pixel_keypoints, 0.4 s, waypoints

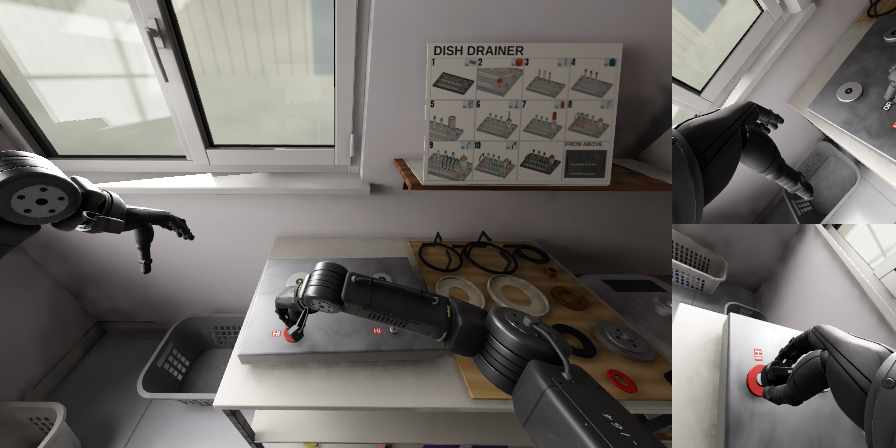R -104 226 524, -2 82 57, -81 -34 47, 30, tips 15 11 105, 20 54 106, 5 54 105, -9 36 47, -18 35 43. L -326 52 438, 0 83 56, -23 54 -81, 81, tips 13 10 103, 18 -89 104, 3 -90 105, -11 -90 102, -24 -88 86. Base. Camera 1375, 0 -83 -56

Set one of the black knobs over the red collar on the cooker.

R449594505460650511449638497t499521496i498489496m500491496r500500500l500500500 L303456499310565500353516500
